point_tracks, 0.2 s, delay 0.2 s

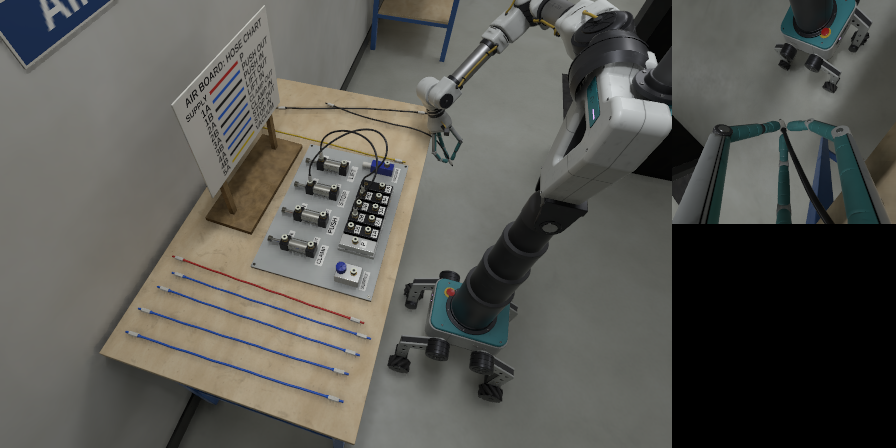R 428 -251 1456, 39 65 65, -86 0 52, 12, tips 0 -13 199, 11 6 198, -11 6 198. Base. Camera 1841, -1 -56 -83
0: (440.6, 131.5, 1.378)
1: (451.6, 156.6, 1.447)
2: (443.0, 157.4, 1.464)
3: (0.000, -0.013, 0.199)
4: (0.011, 0.006, 0.198)
5: (-0.011, 0.006, 0.198)
base: (0.000, 0.000, 0.000)

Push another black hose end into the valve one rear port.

0: (440.5, 131.6, 1.378)
1: (449.8, 156.8, 1.451)
2: (444.5, 157.2, 1.461)
3: (0.000, -0.010, 0.200)
4: (0.007, 0.004, 0.200)
5: (-0.007, 0.004, 0.200)
